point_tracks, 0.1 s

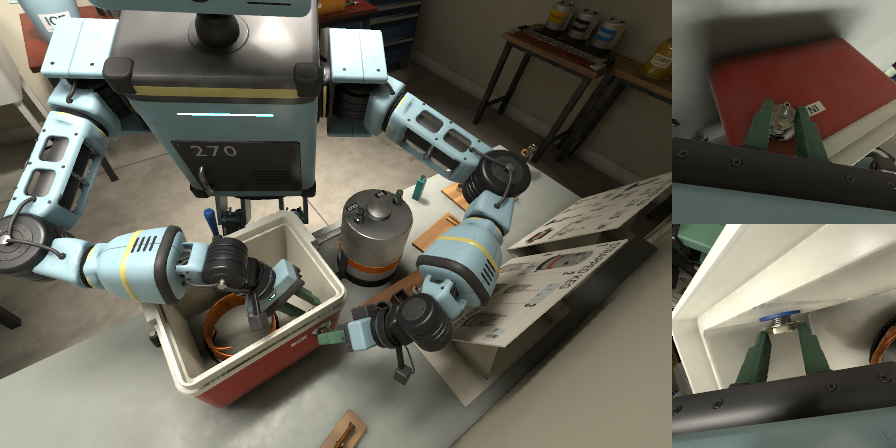R -58 175 688, 62 51 59, -72 68 18, 32. L -12 224 653, -75 32 58, -63 -6 -78, 25. Base. Camera 1542, 6 -65 -76
0: (263.9, 283.9, 0.617)
1: (315.9, 298.9, 0.683)
2: (298.5, 314.5, 0.693)
10: (379.0, 328.2, 0.583)
11: (321.5, 338.5, 0.636)
12: (336.1, 333.7, 0.670)
base: (0.000, 0.000, 0.000)

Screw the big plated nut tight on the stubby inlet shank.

0: (262.2, 284.8, 0.619)
1: (318.0, 295.9, 0.682)
2: (297.2, 315.6, 0.696)
10: (381.6, 326.8, 0.593)
11: (323.5, 337.1, 0.640)
12: (332.9, 334.7, 0.666)
